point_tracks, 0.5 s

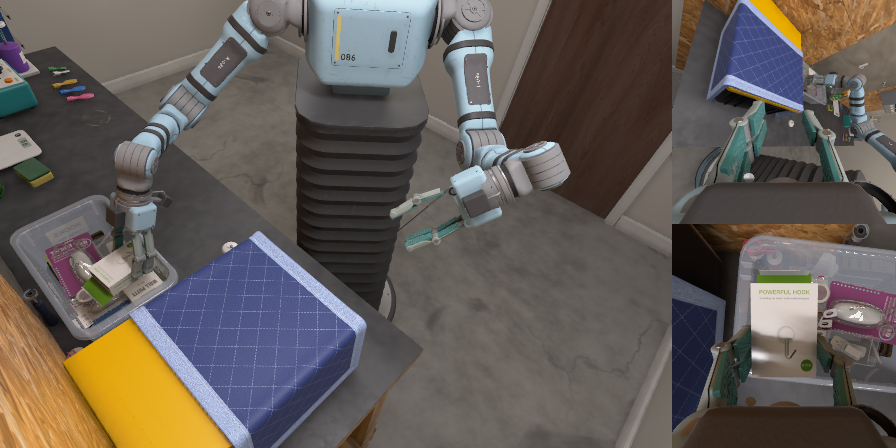R -440 73 906, -28 84 47, -79 -48 38, 74. L 123 4 730, -86 41 30, -48 -85 -23, 48. Camera 902, 6 -68 -73
0: (132.1, 209.5, 0.850)
1: (142.4, 268.8, 0.888)
2: (115.8, 246.4, 0.924)
10: (474.0, 195.4, 0.694)
11: (398.1, 208.2, 0.722)
12: (415.4, 241.6, 0.738)

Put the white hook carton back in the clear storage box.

0: (139.1, 225.0, 0.884)
1: (147.8, 281.1, 0.923)
2: (123.5, 259.9, 0.958)
10: (474.0, 195.5, 0.694)
11: (398.1, 208.3, 0.722)
12: (415.5, 241.7, 0.738)
